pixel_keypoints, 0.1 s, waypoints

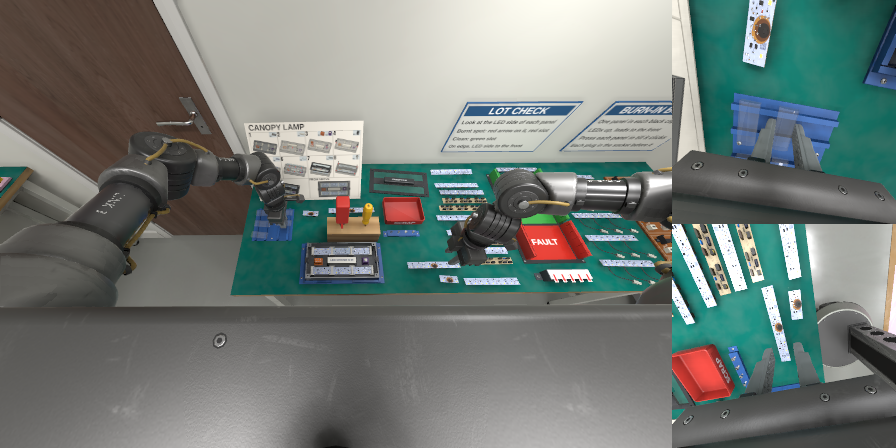R 350 97 678, 0 48 88, 1 88 -48, 27. L -204 -8 872, 0 48 88, -4 88 -48, 24. Base. Camera 783, 0 -48 -88

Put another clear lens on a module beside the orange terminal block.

R635521500612535500616557500 L438463457445496466446484460 B500500500
